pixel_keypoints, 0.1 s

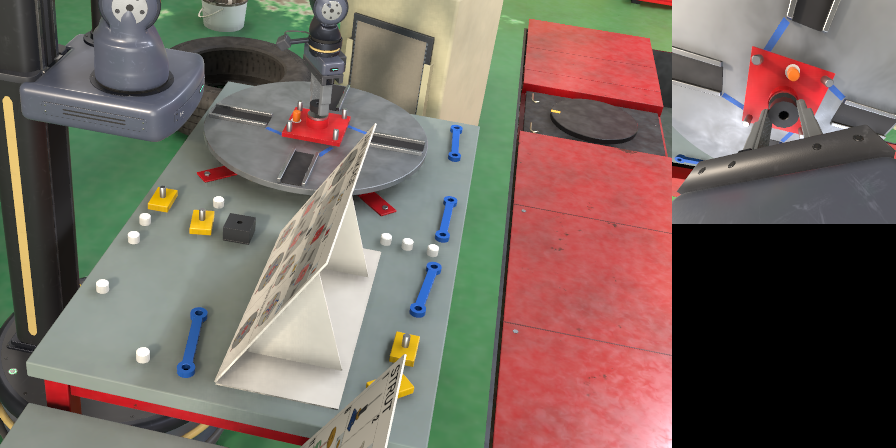R -35 -252 1979, -9 82 56, -38 -55 75, 38. Base. Camera 1011, 9 -83 -56

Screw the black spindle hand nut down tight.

R487242500489331498477310502 B500500500
